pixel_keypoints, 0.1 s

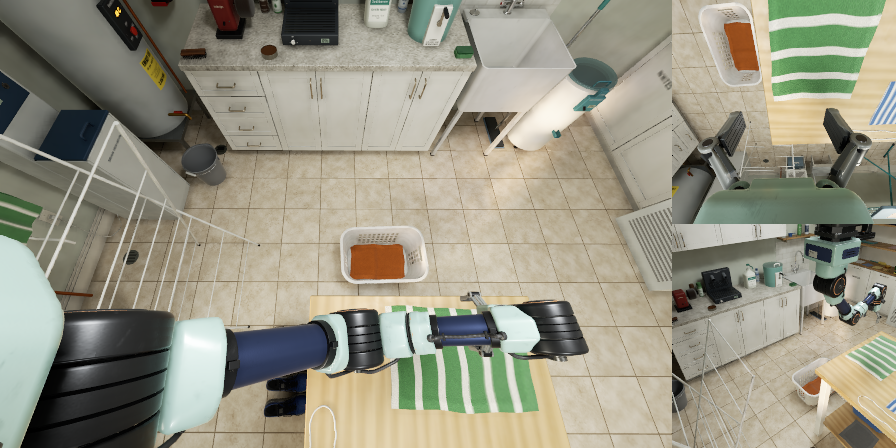R 327 242 578, 0 36 93, 0 93 -36, 96. Base. Camera 940, 0 -36 -93

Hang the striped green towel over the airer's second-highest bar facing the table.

R662647500627618490635672511
